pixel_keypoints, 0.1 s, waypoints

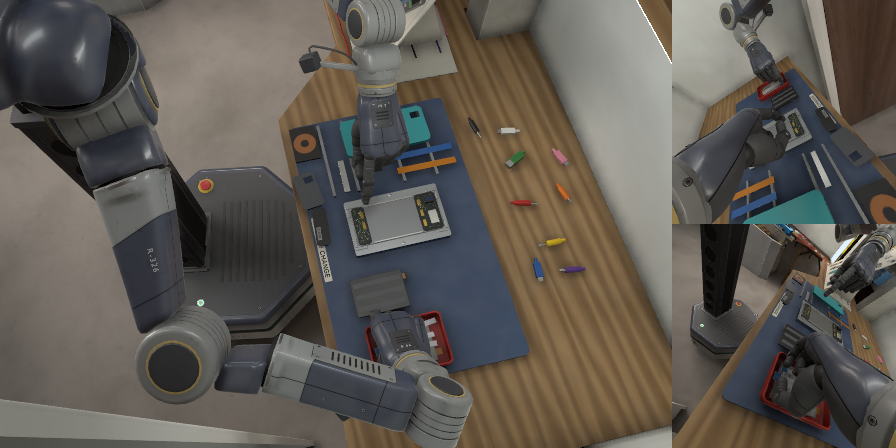R 71 197 879, -5 38 92, -19 -91 37, 7, tips 17 31 107, 18 63 107, 7 43 72, -10 40 64, -21 39 58. L 48 -98 939, -10 45 89, -23 -88 41, 0, tips 33 -78 95, 29 -109 122, 5 -40 64, -10 -37 59, -22 -37 54. Base. Camera 920, -4 -37 -93

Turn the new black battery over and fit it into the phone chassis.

R554661500547700499542670501t500498500i500501500m500500502r500500501l500500501 L539347500526405500529419500t500500500i500500500m500500500r500500500l500500501 B500500500
